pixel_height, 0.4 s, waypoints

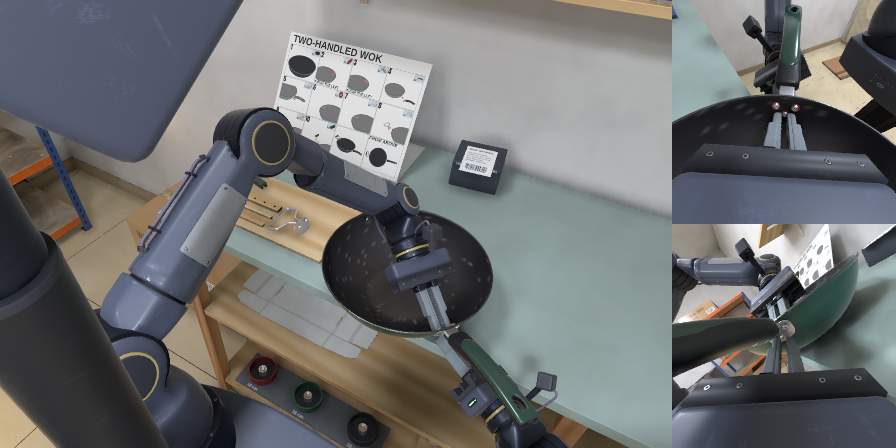R 191 691 461, -51 -10 85, 70 53 48, 7. L 182 679 493, 32 55 -77, -92 1 -38, 8. Base. Camera 746, 0 67 74, 100 0 0

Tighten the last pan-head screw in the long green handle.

R444339056511511472497 L441325065515514465496 B500500500
